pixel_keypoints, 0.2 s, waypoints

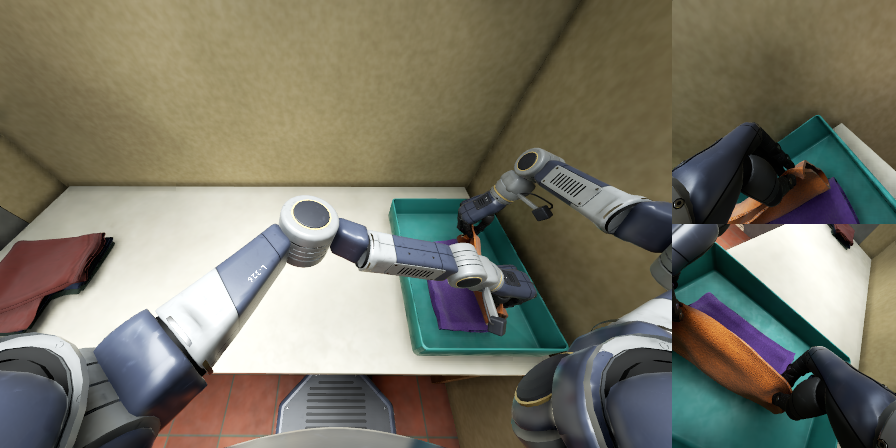R 409 25 685, 30 59 75, -95 18 23, 0, tips 16 36 125, 22 52 126, 9 51 126, -12 47 122, -28 49 109. L 408 190 551, 30 58 76, -95 19 23, 1, tips 15 -29 123, 21 -47 124, 3 -45 124, -13 -47 122, -28 -49 109. Base. Head 0 52. Camera 694, 0 -62 -79

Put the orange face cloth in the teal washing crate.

R639478512633514512630515509t504541477i496478489m496487493r500500500l500501500 L678590517659618513666617516t504466485i498520489m502508495r500499500 B500500500 E499500
